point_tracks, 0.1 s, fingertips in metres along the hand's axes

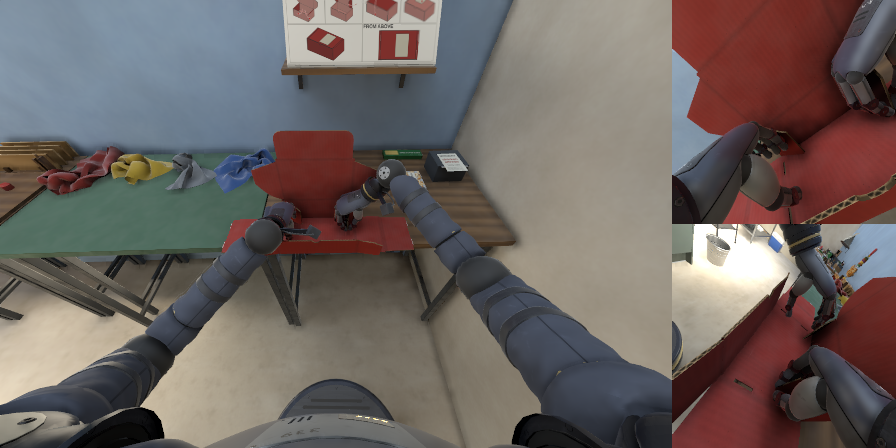R 37 9 712, 0 65 76, -100 -1 2, 0, tips 16 38 123, 20 53 124, 5 50 124, -12 49 121, -25 51 109. L -137 5 684, 0 39 92, 2 92 -39, 56, tips 15 -11 125, 21 -81 126, 4 -83 125, -13 -84 122, -28 -85 109. Base. Head 1 49. Camera 1426, 0 -66 -75
0: (348.2, 198.2, 0.621)
1: (349.8, 225.9, 0.712)
2: (343.5, 225.9, 0.712)
3 thumb: (0.016, 0.038, 0.123)
4 index: (0.020, 0.053, 0.124)
5 middle: (0.005, 0.050, 0.124)
6 ring: (-0.012, 0.049, 0.121)
7 little: (-0.025, 0.051, 0.109)
10: (281.8, 207.0, 0.574)
11: (289.5, 236.6, 0.670)
12: (291.0, 213.4, 0.699)
13 thumb: (0.015, -0.011, 0.125)
14 index: (0.021, -0.081, 0.126)
15 middle: (0.004, -0.083, 0.125)
16 ring: (-0.013, -0.084, 0.122)
17 little: (-0.028, -0.085, 0.109)
base: (0.000, 0.000, 0.000)
head: (0.012, 0.850)

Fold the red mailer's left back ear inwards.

0: (347.9, 200.9, 0.634)
1: (349.7, 228.3, 0.724)
2: (343.5, 228.2, 0.724)
3 thumb: (0.016, 0.048, 0.120)
4 index: (0.020, 0.049, 0.123)
5 middle: (0.005, 0.049, 0.124)
7 little: (-0.027, 0.051, 0.109)
10: (285.8, 204.3, 0.586)
11: (292.9, 233.3, 0.683)
12: (294.2, 210.3, 0.712)
14 index: (0.021, -0.083, 0.125)
16 ring: (-0.013, -0.083, 0.122)
head: (0.009, 0.850)
